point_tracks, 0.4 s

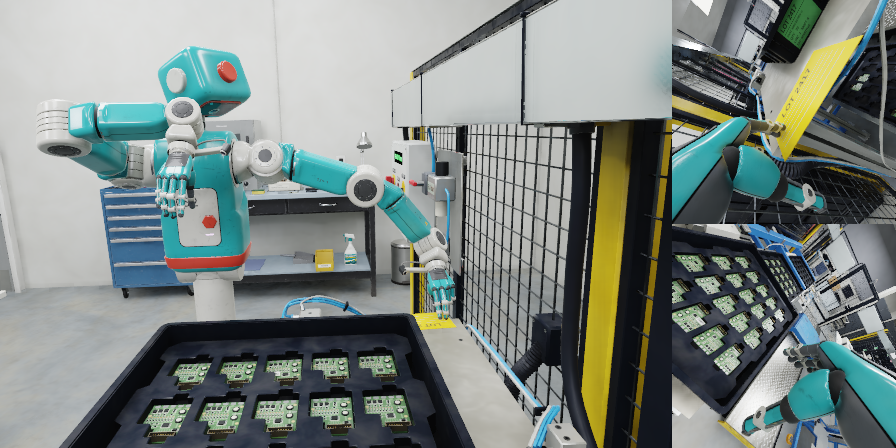R -247 -26 749, 3 98 21, 2 21 -98, 63, tips 10 -8 81, 14 69 82, 3 70 83, -8 70 80, -19 69 68. L 218 186 964, 11 99 -3, 4 2 100, 63, tips 10 8 81, 16 -69 82, 4 -70 83, -6 -27 44, -14 -26 39. Camera 389, -3 -98 -21
0: (176.8, 132.7, 0.724)
1: (191.7, 203.1, 0.790)
2: (176.4, 212.0, 0.708)
3: (0.010, -0.008, 0.081)
4: (0.014, 0.069, 0.082)
5: (0.003, 0.070, 0.083)
6: (-0.008, 0.070, 0.080)
7: (-0.019, 0.069, 0.068)
10: (431.9, 254.6, 0.967)
11: (434.6, 308.1, 1.006)
12: (442.1, 314.7, 0.922)
13: (0.010, 0.008, 0.081)
14: (0.016, -0.069, 0.082)
15: (0.004, -0.070, 0.083)
16: (-0.006, -0.027, 0.044)
17: (-0.014, -0.026, 0.039)

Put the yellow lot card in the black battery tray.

0: (177.1, 132.8, 0.723)
1: (192.0, 203.1, 0.789)
2: (176.7, 212.1, 0.708)
10: (429.1, 253.2, 0.976)
11: (434.2, 308.5, 0.994)
12: (439.9, 311.1, 0.933)
13: (0.010, -0.007, 0.082)
14: (0.016, -0.057, 0.083)
15: (0.004, -0.056, 0.083)
16: (-0.006, -0.026, 0.043)
